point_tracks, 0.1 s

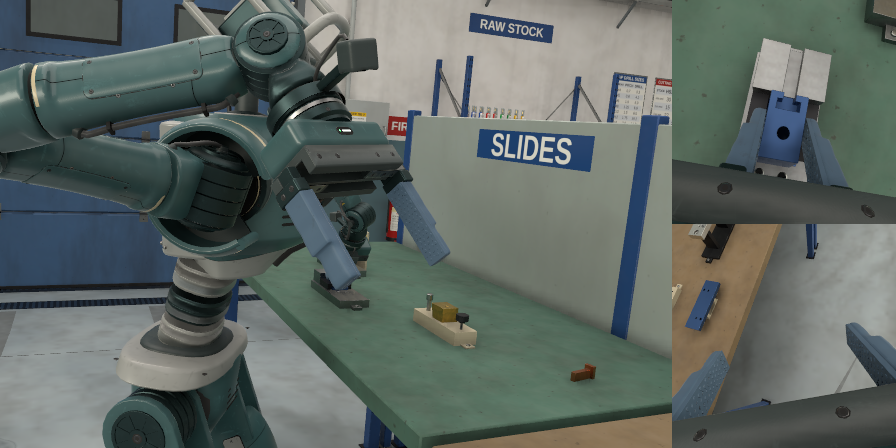R 43 26 505, 47 83 -31, -66 10 -75, 110. L 2 132 1718, -27 71 65, 93 1 38, 34. Base. Camera 451, 7 -99 -15
0: (318.9, 135.8, 0.542)
1: (435.6, 246.4, 0.553)
2: (335.4, 269.0, 0.456)
10: (348.8, 241.2, 1.641)
11: (345.3, 272.5, 1.729)
12: (326.4, 272.9, 1.708)
base: (0.000, 0.000, 0.000)

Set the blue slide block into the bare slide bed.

0: (318.6, 135.9, 0.542)
1: (435.3, 246.6, 0.553)
2: (335.1, 269.2, 0.456)
10: (348.5, 240.8, 1.642)
11: (347.5, 272.0, 1.732)
12: (323.7, 272.5, 1.706)
